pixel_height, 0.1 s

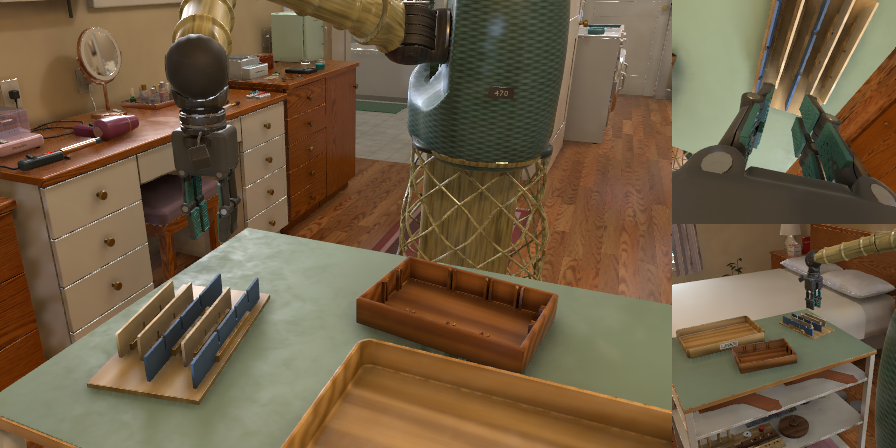R -187 342 828, 0 100 1, -98 0 19, 33. Camera 500, 0 38 92, 100 1 0

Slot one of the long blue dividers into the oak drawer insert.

R195253129499501500491
